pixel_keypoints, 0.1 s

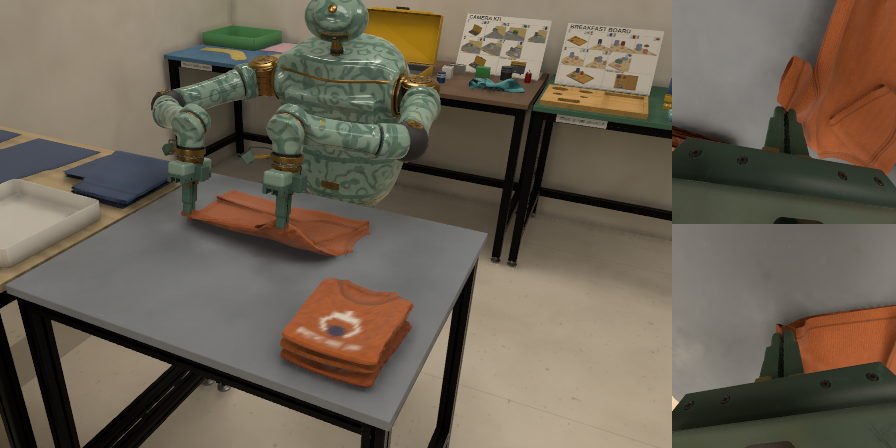R -362 -39 1476, -10 95 29, 41 -23 88, 3. L -116 -4 1298, -10 94 32, 40 -26 88, 3. Base. Camera 686, 3 -89 -45

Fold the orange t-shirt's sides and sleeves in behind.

R358401505350473499358471504 L454405509451484504447486509 B500500500
